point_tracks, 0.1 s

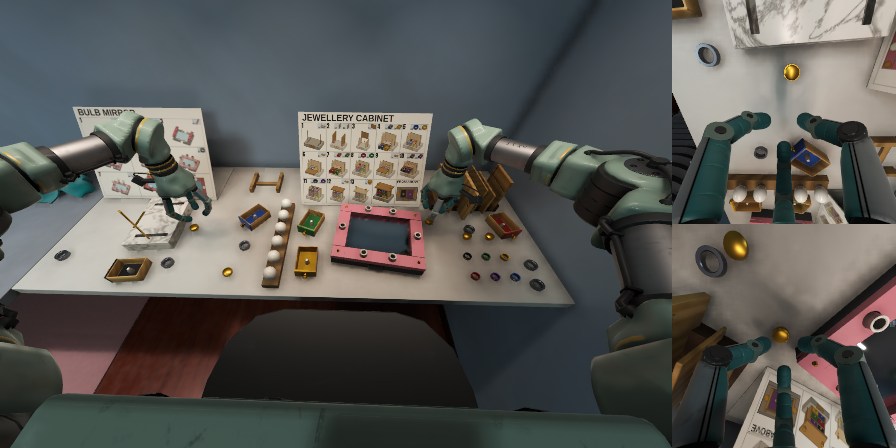R 308 -44 707, 0 64 77, -100 6 -5, 36, tips 0 -26 147, 23 13 147, -22 13 147. L -410 -36 656, 1 64 77, -49 -67 56, 35, tips 0 26 147, 22 -13 147, -22 -13 146. Base. Head 2 50. Camera 1379, 0 -64 -77
0: (447.1, 179.1, 0.614)
1: (441.2, 208.7, 0.708)
2: (423.8, 209.6, 0.705)
3: (0.000, -0.026, 0.147)
4: (0.023, 0.013, 0.147)
5: (-0.022, 0.013, 0.147)
10: (171.5, 178.1, 0.564)
11: (193.5, 204.8, 0.671)
12: (196.2, 216.8, 0.640)
13: (0.000, 0.026, 0.147)
14: (0.022, -0.013, 0.147)
15: (-0.022, -0.013, 0.146)
base: (0.000, 0.000, 0.000)
head: (0.031, 0.871)

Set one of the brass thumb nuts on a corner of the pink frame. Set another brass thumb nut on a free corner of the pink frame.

0: (447.1, 179.2, 0.615)
1: (441.2, 208.7, 0.708)
2: (423.9, 209.7, 0.706)
5: (-0.023, 0.013, 0.147)
10: (159.1, 182.2, 0.590)
11: (181.3, 207.5, 0.697)
12: (184.9, 218.6, 0.668)
14: (0.023, -0.013, 0.147)
